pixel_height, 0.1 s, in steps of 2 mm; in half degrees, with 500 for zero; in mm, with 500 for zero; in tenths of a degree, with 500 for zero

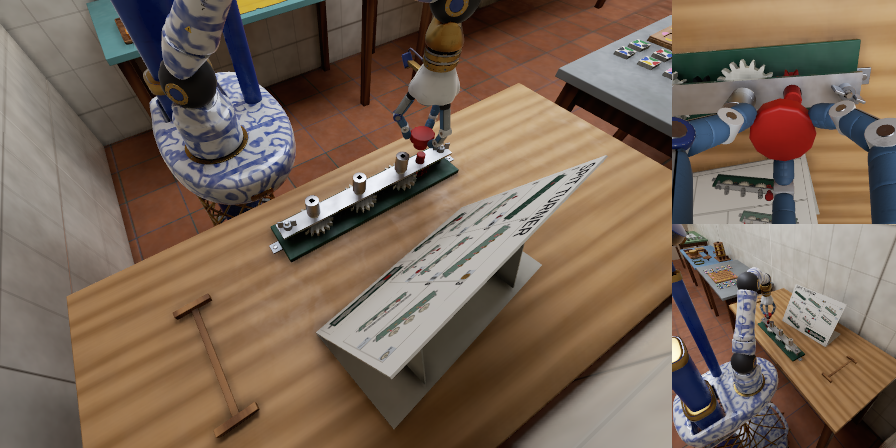R 164 449 538, -1 100 0, 100 1 -5, 45, tips 0 -32 146, 26 14 146, -26 15 146. Base. Camera 1423, -4 82 57, 100 5 0

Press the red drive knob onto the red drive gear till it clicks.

R424136479500500499485t500508498i489494496m512494496 B500500500
